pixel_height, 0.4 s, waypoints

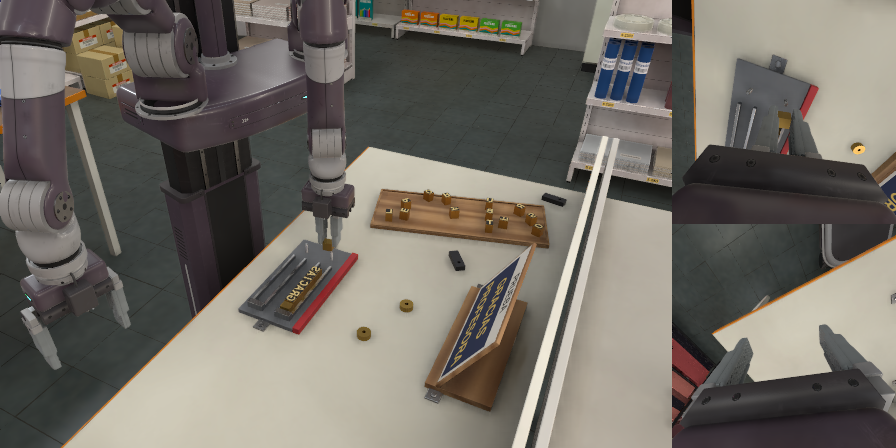R -361 578 566, 0 100 1, 69 -1 73, 94. L -24 679 939, 0 100 2, 95 1 -33, 19. Base. Camera 751, -1 57 82, 100 2 0

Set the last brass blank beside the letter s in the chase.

R087335173 L321249062499517500481 B500500500
